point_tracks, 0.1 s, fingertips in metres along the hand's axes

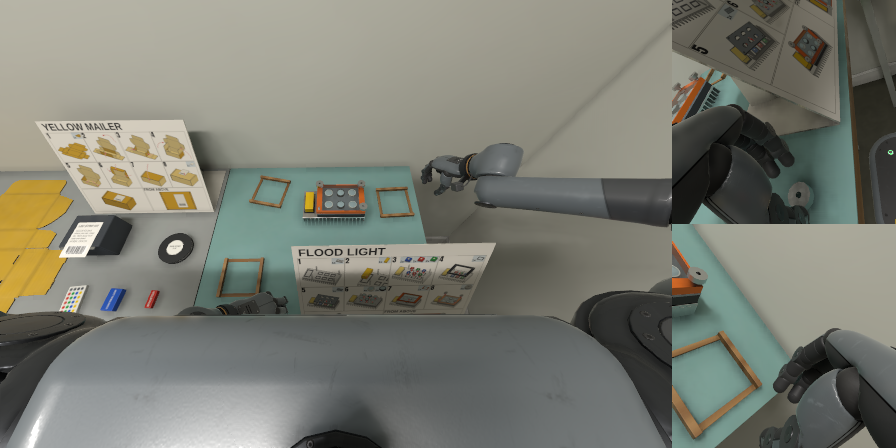R 302 -122 703, 1 46 89, -41 -81 43, 35, tips 17 21 124, 26 72 124, 6 72 124, -13 40 67. L -173 249 599, 0 47 88, -84 48 -26, 39, tips 17 -19 123, 26 -74 125, 6 -74 125, -13 -40 66. Base. Head 0 62. Camera 690, 0 -47 -88
0: (448.0, 156.4, 0.597)
1: (436.7, 190.7, 0.691)
2: (426.3, 177.9, 0.715)
3 thumb: (0.017, 0.021, 0.124)
4 index: (0.026, 0.072, 0.124)
5 middle: (0.006, 0.072, 0.124)
6 ring: (-0.013, 0.040, 0.067)
10: (256.3, 310.6, 0.493)
11: (260.0, 322.6, 0.592)
12: (280.1, 309.7, 0.607)
13 thumb: (0.017, -0.019, 0.123)
14 index: (0.026, -0.074, 0.125)
15 middle: (0.006, -0.074, 0.125)
16 ring: (-0.013, -0.040, 0.066)
base: (0.000, 0.000, 0.000)
head: (-0.001, 1.080)

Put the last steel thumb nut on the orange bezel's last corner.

0: (447.9, 156.4, 0.597)
1: (436.6, 190.6, 0.691)
2: (426.3, 177.9, 0.715)
10: (258.9, 311.2, 0.512)
11: (262.1, 322.7, 0.611)
12: (281.5, 310.2, 0.626)
13 thumb: (0.017, -0.018, 0.124)
head: (-0.002, 1.079)
